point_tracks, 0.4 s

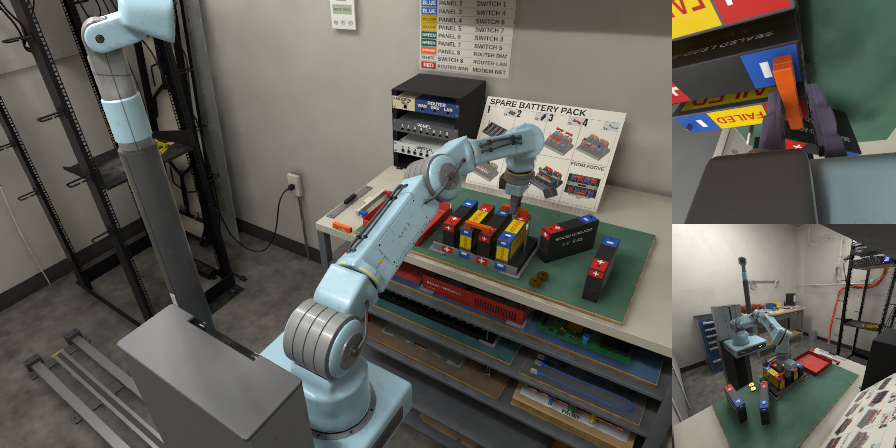R 479 -40 1293, 9 84 54, 60 -48 64, 20. Base. Camera 836, -9 -84 -54
0: (518.0, 167.9, 1.229)
1: (510.3, 211.5, 1.280)
2: (515.8, 204.6, 1.306)
base: (0.000, 0.000, 0.000)

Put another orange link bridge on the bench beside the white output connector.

0: (518.0, 167.9, 1.229)
1: (511.7, 209.7, 1.287)
2: (514.5, 206.3, 1.300)
